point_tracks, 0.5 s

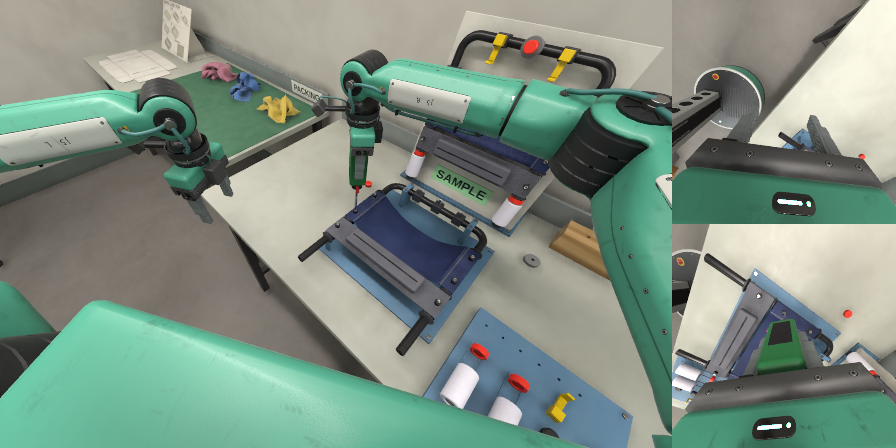R 56 -140 630, 1 63 77, -1 -77 63, 42. L -257 -43 551, 0 63 78, 27 -75 61, 72. Base. Head 15 51. Camera 1451, 0 -63 -78
0: (360.8, 120.6, 0.537)
1: (358.3, 174.6, 0.610)
2: (356.7, 158.7, 0.649)
10: (192.4, 156.8, 0.458)
11: (227.5, 188.8, 0.579)
12: (204.0, 218.6, 0.524)
base: (0.000, 0.000, 0.000)
head: (0.262, 0.885)

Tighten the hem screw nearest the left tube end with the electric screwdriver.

0: (360.8, 122.6, 0.541)
1: (358.0, 174.8, 0.617)
2: (356.7, 161.5, 0.650)
10: (192.5, 156.8, 0.459)
11: (227.5, 188.8, 0.580)
12: (204.0, 218.5, 0.524)
